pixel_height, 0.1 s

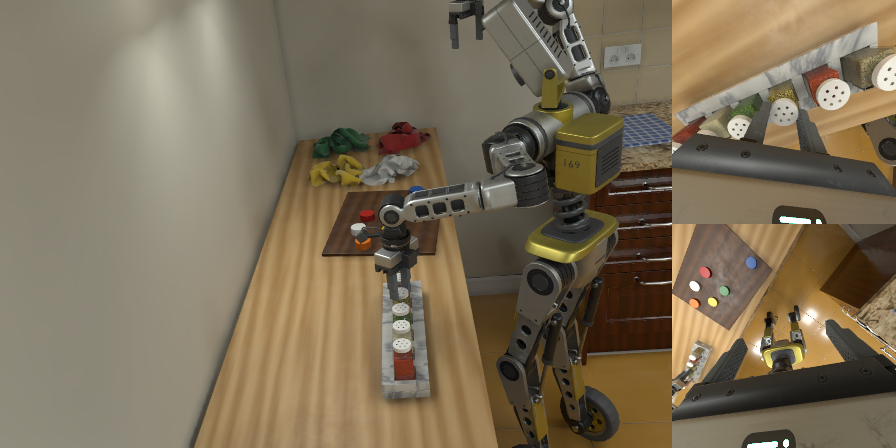R 346 456 2046, 0 100 0, 73 0 69, 110. L 43 852 1314, -1 100 0, 65 1 76, 37. Base. Camera 974, -6 45 89, 99 13 0

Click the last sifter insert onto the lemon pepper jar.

R466039519500500500500 L399294109500500499490 B500500500
